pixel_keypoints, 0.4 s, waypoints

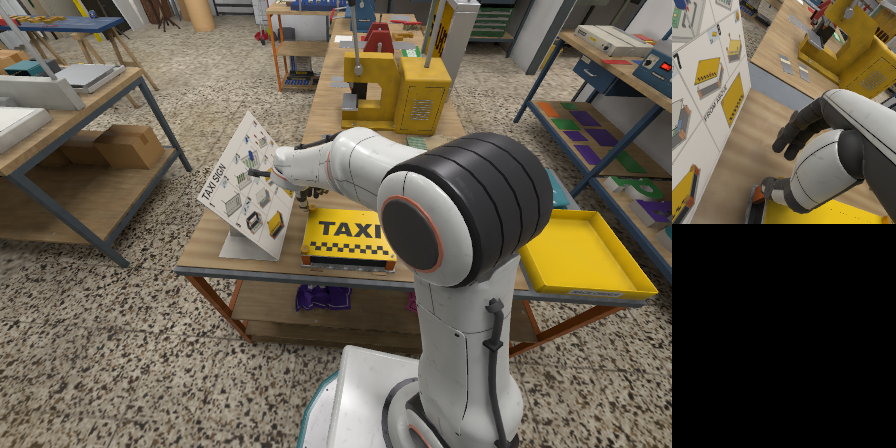R -85 -82 846, -2 58 82, 25 -79 56, 39, tips 26 34 177, 34 94 178, 9 94 178, -14 57 93, -30 55 85. Base. Head 11 51. Camera 708, 0 -63 -78

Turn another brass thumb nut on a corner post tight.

R477416513476464516480449508t494512498i500500500m500500500r500500500l500500500 B500500500 E497500
